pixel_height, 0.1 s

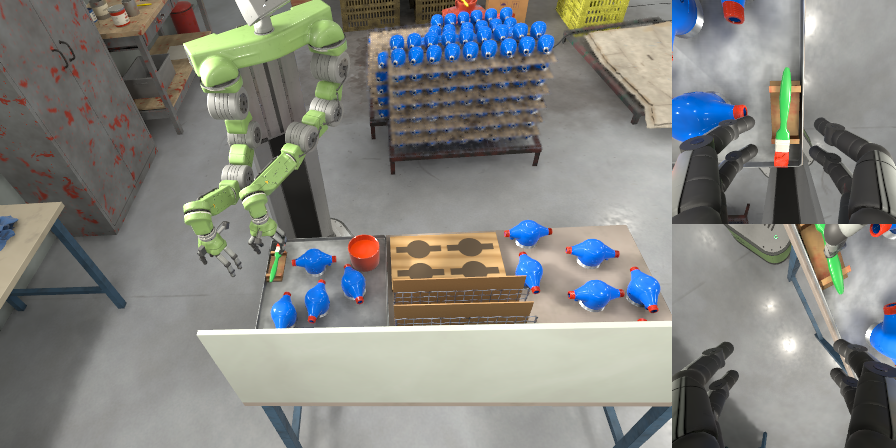R -552 1224 1001, 0 100 0, 87 0 -50, 111, tips 19 -64 146, 18 64 147, -18 64 147, -18 -64 147. L -397 1266 1093, 0 100 -2, -99 0 10, 66, tips 18 41 146, 18 -41 147, -18 -39 147, -18 39 146. Base. Camera 1396, -9 73 68, 99 12 0

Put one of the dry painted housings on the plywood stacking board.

R221263172500500500501t500499500i500501500m500500500r500501500 L269246136500500500532t500518500i500481500m500481500r500519500 B500500500
